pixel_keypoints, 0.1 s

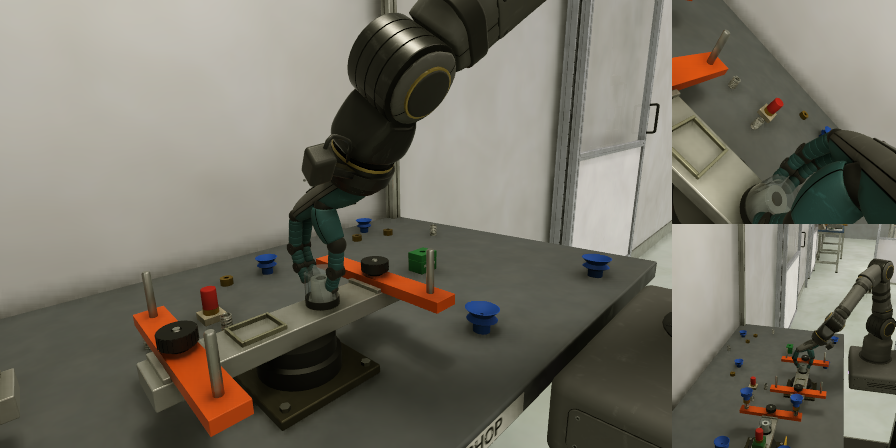R -17 55 406, 6 97 22, -63 -13 77, 29, tips 14 19 104, 18 61 105, 4 61 105. Base. Camera 247, -6 -97 -23

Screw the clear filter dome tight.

R474404499483584509481567498t500512497i500491499m500493498 B500500500
